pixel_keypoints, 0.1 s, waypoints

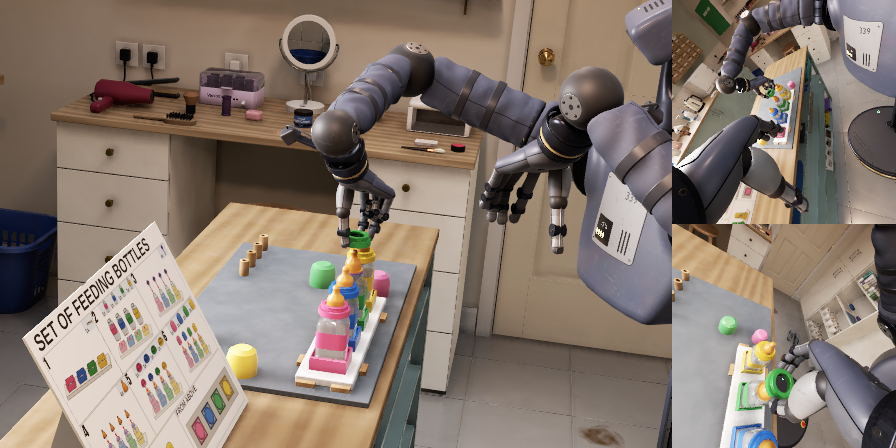R 33 19 1860, -8 94 32, 59 -22 78, 42, tips 15 18 124, 24 75 125, 6 76 125, -10 43 56, -22 42 51. L 252 7 1437, -8 95 32, 36 32 -88, 96, tips 15 12 123, 21 -106 124, 4 -106 125, -13 -107 122, -28 -104 102. Camera 784, 7 -95 -32

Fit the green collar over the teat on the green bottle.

R525422501510531504526521498t501520496i499490498m500490497r500500500l500500500 L707371500718529500672485500
